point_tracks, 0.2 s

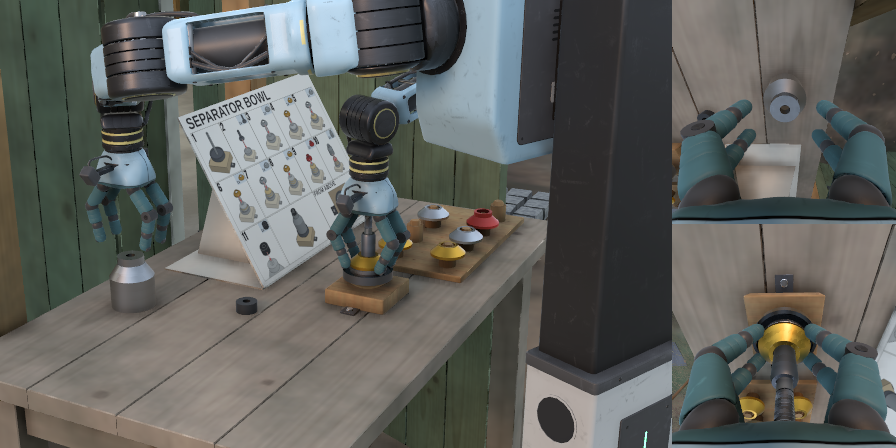R 50 54 1610, 0 94 33, -89 -15 43, 40, tips 19 -28 131, 19 29 131, -19 30 131, -19 -29 131. L -310 15 1572, 1 94 33, -89 -15 44, 66, tips 19 41 131, 19 -41 131, -19 -41 131, -19 41 131. Base. Camera 640, 0 -94 -33
0: (367.7, 183.7, 1.570)
1: (385.0, 261.3, 1.597)
2: (349.7, 255.0, 1.623)
3: (0.019, -0.028, 0.131)
4: (0.019, 0.029, 0.131)
5: (-0.019, 0.030, 0.131)
6: (-0.019, -0.029, 0.131)
10: (123.2, 156.0, 1.532)
11: (106.5, 228.5, 1.591)
12: (152.4, 237.2, 1.553)
13: (0.019, 0.041, 0.131)
14: (0.019, -0.041, 0.131)
15: (-0.019, -0.041, 0.131)
16: (-0.019, 0.041, 0.131)
base: (0.000, 0.000, 0.000)

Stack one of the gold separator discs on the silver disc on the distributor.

0: (368.1, 184.0, 1.570)
1: (386.1, 261.7, 1.597)
2: (349.4, 255.1, 1.624)
3: (0.019, -0.030, 0.131)
4: (0.019, 0.031, 0.131)
5: (-0.019, 0.032, 0.131)
6: (-0.019, -0.031, 0.131)
10: (123.3, 156.0, 1.532)
11: (106.4, 228.5, 1.591)
12: (152.6, 237.2, 1.553)
13: (0.019, 0.042, 0.131)
